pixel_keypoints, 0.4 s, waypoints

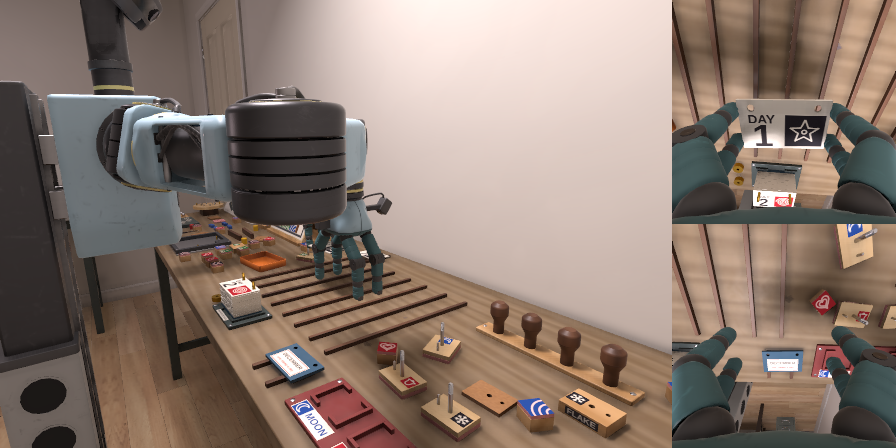R 18 90 653, 3 98 22, 55 17 -82, 94, tips 19 -55 131, 19 55 131, -19 55 131, -19 -55 131. L -17 50 916, 5 97 23, 60 16 -79, 85, tips 18 51 131, 19 -51 131, -19 -51 131, -19 51 131. Base. Camera 357, -4 -98 -22

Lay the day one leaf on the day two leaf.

R508473500490566503532596497t500500500i500500500m500500500r500500500 L451459412464550415446535414t500493501i500512501m500512501r500488501 B500500500
